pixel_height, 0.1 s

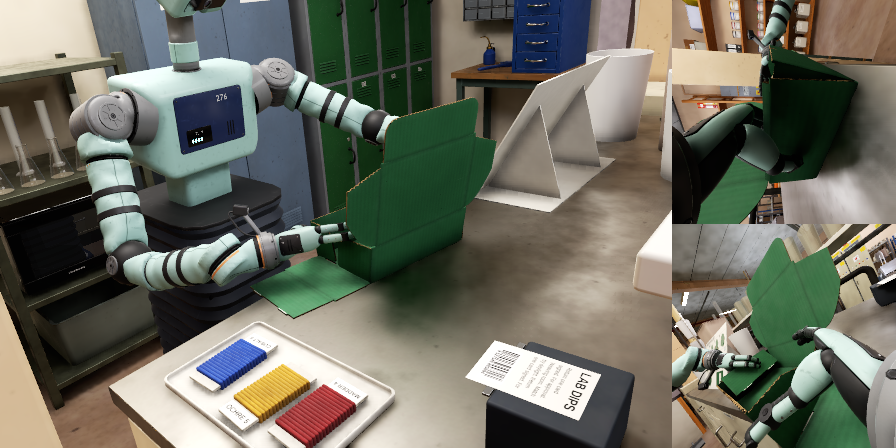R -42 380 881, 62 12 78, 78 -21 -59, 81, tips 13 -29 91, 18 107 92, 4 108 93. L 158 405 977, 25 73 -63, 78 24 58, 35, tips 13 -20 104, 15 -71 105, 2 -65 104. Base. Camera 456, -4 39 92, 100 9 0

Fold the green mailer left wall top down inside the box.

R329227078501490501500t500498497i500503497m500503498 L432209050493500507511t501509500i502494501m501493501 B500500500
